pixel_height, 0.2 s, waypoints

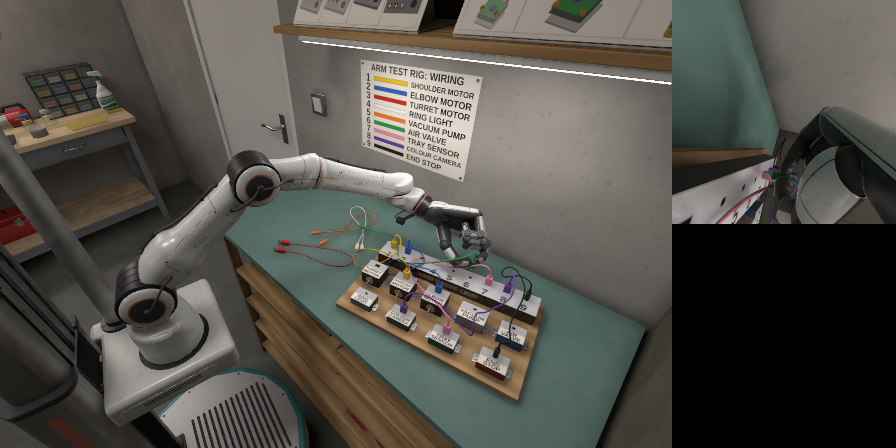R 324 640 634, 22 50 -84, 97 -3 24, 0, tips 25 53 154, 26 78 157, 10 65 88, -15 62 78, -32 60 71. Base. Camera 731, -4 60 80, 100 7 0

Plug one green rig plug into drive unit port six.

R474265089500500500500t501510496i502490495m500500501r500499501l501500501 B500500500
